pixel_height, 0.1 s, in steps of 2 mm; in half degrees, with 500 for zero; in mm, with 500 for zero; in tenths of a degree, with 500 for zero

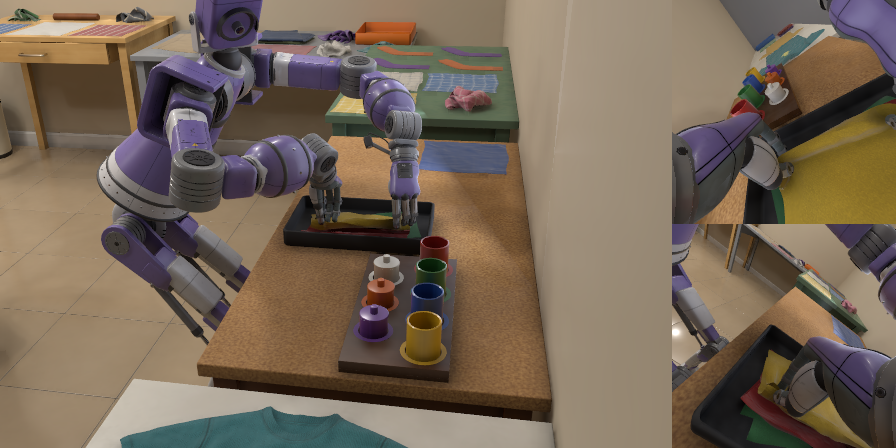R -48 699 1469, 0 100 0, 18 0 98, 0, tips 17 37 122, 17 52 125, 3 43 124, -13 47 122. L 126 700 1438, 0 100 0, 1 0 100, 0, tips 18 -43 121, 21 -56 124, 4 -42 123, -13 -47 122. Base. Camera 1541, -1 44 90, 100 2 0

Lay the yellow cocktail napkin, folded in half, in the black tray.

R322217421t499499499i503506500m500516501r500513500 L398221421t497507501i500494500m500482502r500484501 B500500500
